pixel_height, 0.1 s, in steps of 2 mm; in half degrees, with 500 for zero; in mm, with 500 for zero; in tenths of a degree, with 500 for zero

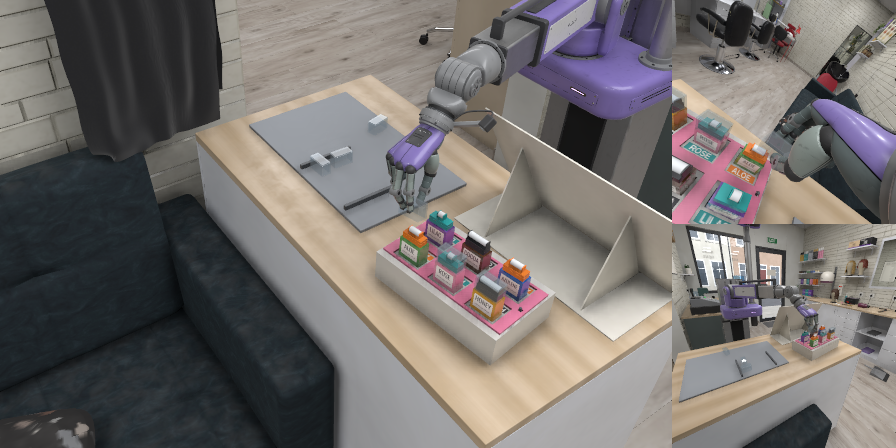R 147 801 989, -2 98 -20, -74 -15 -65, 20, tips 15 30 122, 24 66 123, 7 65 123, -8 28 68, -17 31 59. Base. Camera 1869, 1 65 76, 100 -1 0

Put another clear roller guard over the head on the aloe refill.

R415208531499496499485t500508498i500496499m500495498r500500499l501500501 B500500500
